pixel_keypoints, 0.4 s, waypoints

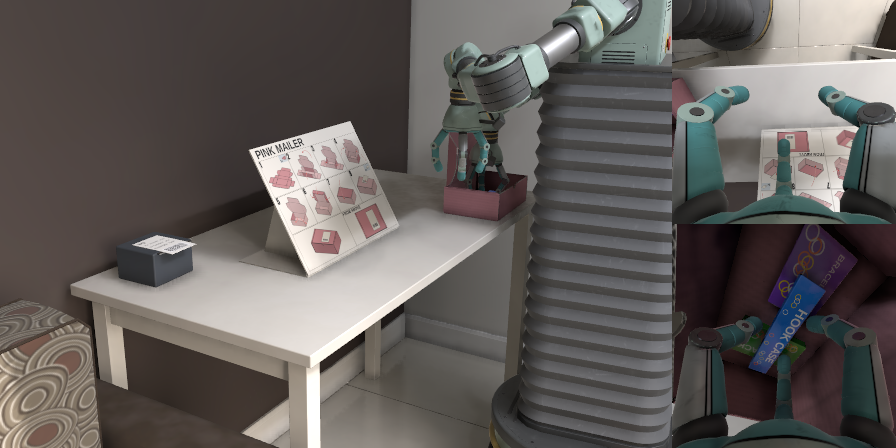R 417 -85 2195, 0 95 30, -86 -15 50, 58, tips 0 -36 147, 33 18 147, -32 19 147. L 284 -126 1785, 0 95 30, -9 30 -95, 88, tips 0 51 147, 45 -26 147, -45 -26 146. Base. Camera 1373, 0 -95 -30

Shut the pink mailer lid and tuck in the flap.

R649360492658426493635421491i500500500m499500500 L624339500624424502621409498t500500500i500500500m500500500 B500500500
